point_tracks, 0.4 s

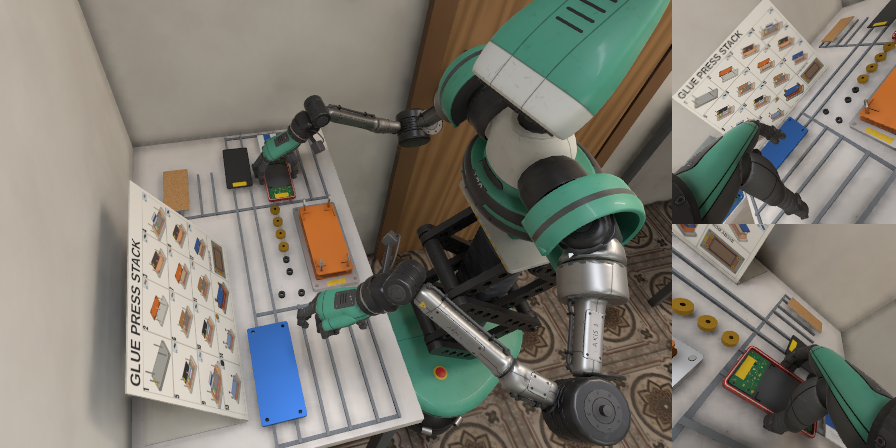R -159 -130 1277, -8 63 78, -97 14 -21, 73, tips 15 4 125, 24 91 126, 7 91 125, -10 40 65, -22 39 59. L -4 190 906, -5 61 79, 100 9 0, 96, tips 15 9 124, 24 -102 125, 7 -102 125, -10 -40 66, -21 -39 60. Base. Camera 948, 6 -62 -78
0: (275.9, 141.9, 1.184)
1: (293.6, 173.2, 1.287)
2: (259.9, 177.4, 1.267)
3: (0.015, 0.004, 0.125)
4: (0.024, 0.091, 0.126)
5: (0.007, 0.091, 0.125)
6: (-0.010, 0.040, 0.065)
7: (-0.022, 0.039, 0.059)
10: (336.6, 290.1, 0.812)
11: (362.9, 323.7, 0.906)
12: (303.3, 318.5, 0.906)
13: (0.015, 0.009, 0.124)
14: (0.024, -0.102, 0.125)
15: (0.007, -0.102, 0.125)
16: (-0.010, -0.040, 0.066)
17: (-0.021, -0.039, 0.060)
base: (0.000, 0.000, 0.000)

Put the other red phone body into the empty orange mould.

0: (275.9, 141.9, 1.184)
1: (290.3, 173.6, 1.285)
2: (263.3, 177.0, 1.269)
3: (0.016, 0.021, 0.124)
4: (0.023, 0.082, 0.126)
5: (0.007, 0.082, 0.124)
6: (-0.010, 0.040, 0.061)
7: (-0.021, 0.040, 0.055)
10: (336.7, 290.2, 0.812)
11: (363.0, 323.7, 0.907)
12: (303.4, 318.5, 0.907)
14: (0.024, -0.101, 0.126)
15: (0.007, -0.103, 0.125)
